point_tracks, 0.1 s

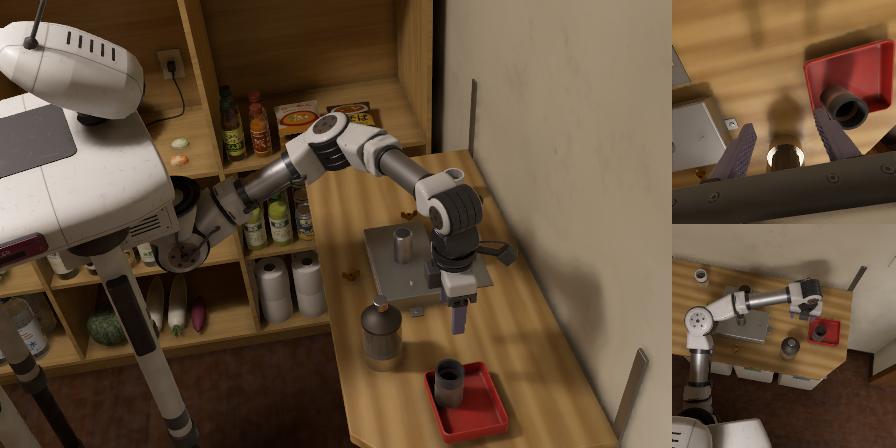R 198 148 1164, 9 76 65, 13 63 -76, 66. Base. Camera 1007, -8 -76 -65
0: (452.7, 258.9, 1.086)
1: (444.5, 291.8, 1.196)
2: (457.8, 328.7, 1.131)
base: (0.000, 0.000, 0.000)

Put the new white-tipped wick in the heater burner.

0: (453.1, 232.4, 1.129)
1: (444.8, 266.3, 1.240)
2: (457.7, 300.6, 1.175)
